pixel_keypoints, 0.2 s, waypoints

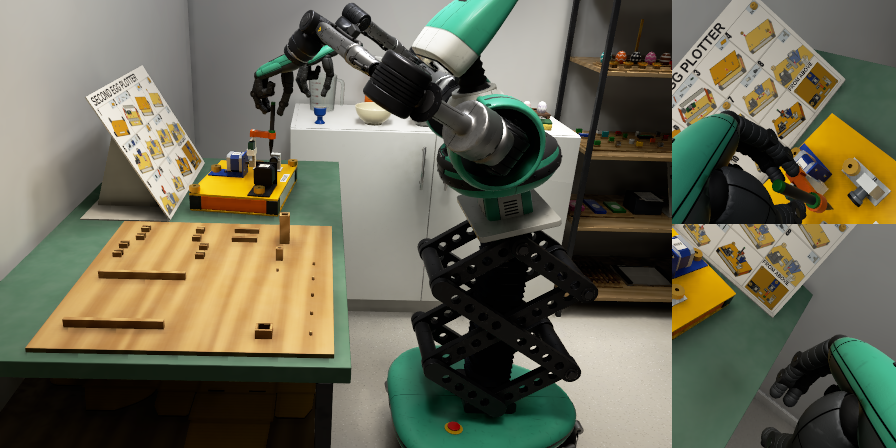R -55 -358 1722, -3 92 38, -99 1 -12, 26, tips 15 26 124, 23 67 126, 6 67 125, -10 41 66, -22 39 60. L -146 -269 1480, -8 91 40, 93 22 -30, 19, tips 15 -29 125, 24 -64 125, 6 -64 125, -10 -41 60, -21 -40 55. Base. Camera 1378, 3 -92 -38

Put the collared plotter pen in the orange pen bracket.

R480234500488302500470302500t501500500i500500500m500500499r500500500l500500500 Lt500500500i500499500m501500500r500502503l500501504 B500500500
